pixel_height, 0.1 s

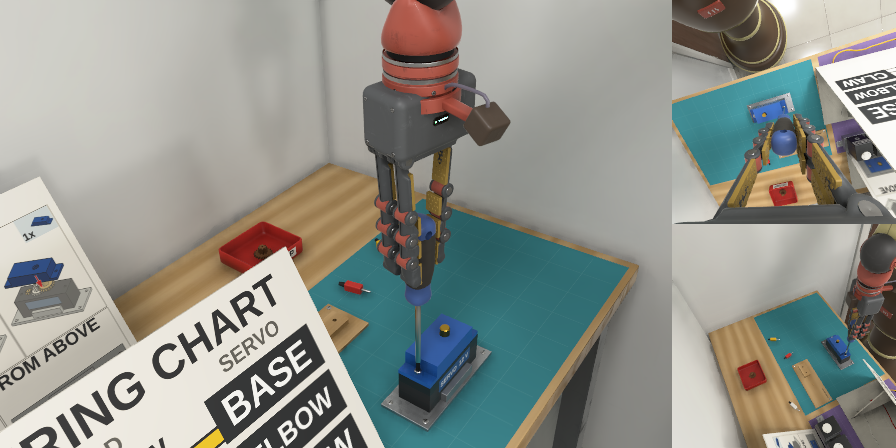R 61 395 546, 1 100 0, -79 0 -61, 31. Camera 613, -3 55 84, 100 5 0

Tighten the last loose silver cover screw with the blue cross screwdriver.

R417251216500559500491
